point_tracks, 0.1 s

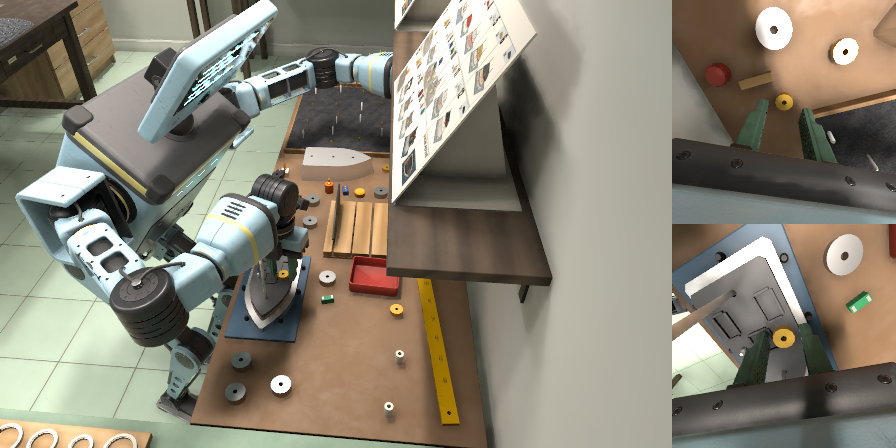R -115 104 1112, 1 76 65, 95 20 -24, 35. L 235 -221 1497, 0 77 64, -82 -36 44, 36. Base. Camera 862, -1 -76 -65
0: (277.7, 229.1, 1.035)
1: (270.4, 268.1, 1.119)
2: (293.9, 273.7, 1.105)
10: (419.6, 110.1, 1.421)
11: (407.0, 144.7, 1.509)
12: (424.1, 150.4, 1.485)
base: (0.000, 0.000, 0.000)

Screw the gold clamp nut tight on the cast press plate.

0: (277.7, 229.4, 1.035)
1: (269.3, 272.7, 1.109)
2: (294.7, 269.7, 1.116)
10: (419.7, 110.1, 1.420)
11: (407.0, 144.7, 1.509)
12: (424.2, 150.4, 1.485)
